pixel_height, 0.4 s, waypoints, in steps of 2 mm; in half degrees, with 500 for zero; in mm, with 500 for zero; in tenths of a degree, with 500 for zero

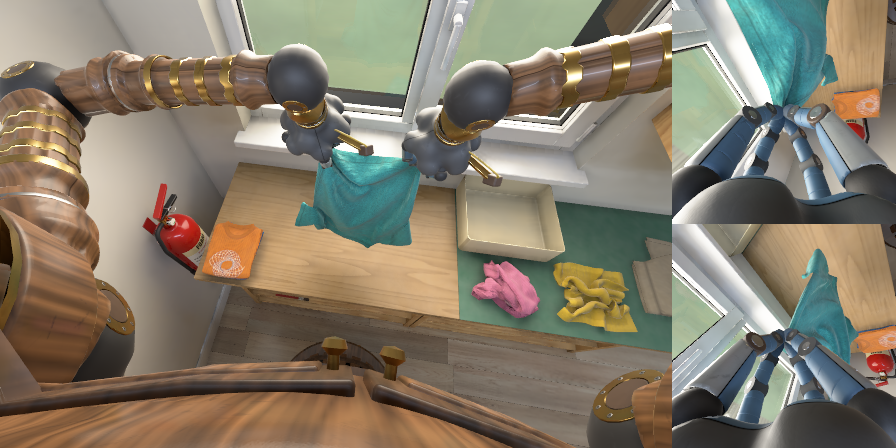R 198 519 433, 7 92 40, -100 6 2, 0, tips 0 -8 181, 9 0 183, 1 11 180, -11 -1 181. L -30 520 474, 7 91 41, 26 38 -89, 1, tips 0 11 180, 11 -2 180, 0 -9 179, -12 -2 180. Base. Camera 1894, 0 88 47, 100 0 0

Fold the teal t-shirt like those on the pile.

R426156692502497498500t500531478i454499465m499460468r542502468 L321144692501497499499t500472481i461502470m500537470r539502470 B500500500
